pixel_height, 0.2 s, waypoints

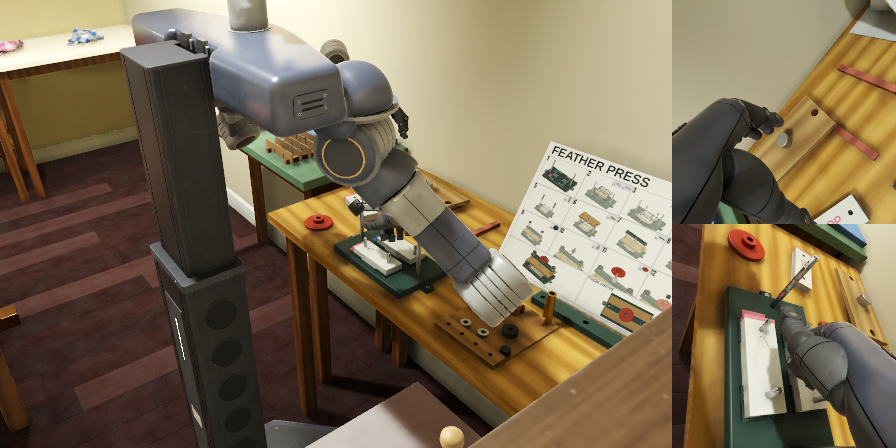R 95 736 1119, -2 100 1, -9 -2 100, 0, tips 56 99 78, 22 54 80, 5 54 84, -12 52 79, -29 49 69. L 99 569 1393, 0 100 0, -97 0 -26, 96, tips 15 12 123, 21 -106 124, 4 -106 125, -13 -107 122, -28 -104 102. Base. Camera 807, -2 51 86, 100 3 0

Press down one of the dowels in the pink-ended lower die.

R387252069500504499500t498501499i500500499m500499499r500500499l500500501 L381136238 B500500500
